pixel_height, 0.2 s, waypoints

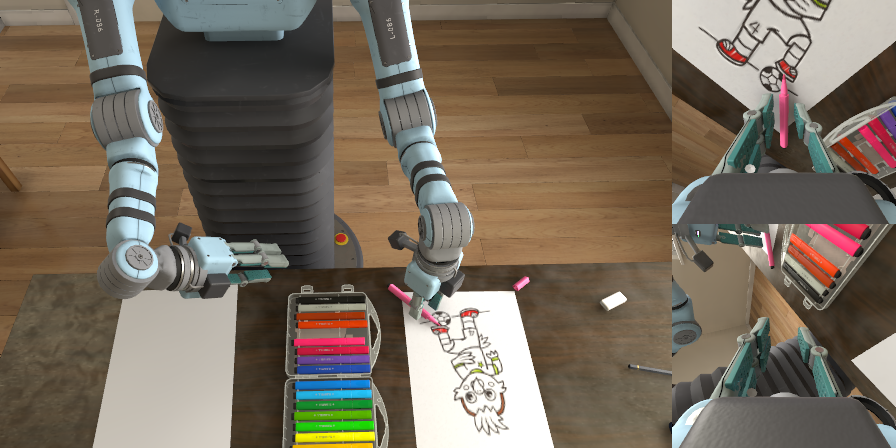R -114 696 434, 67 62 41, -53 79 -32, 36. L 152 787 412, 0 100 0, -69 0 -72, 26. Camera 818, 0 80 60, 100 0 0

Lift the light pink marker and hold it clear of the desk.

R266265122 L421304026500500500500
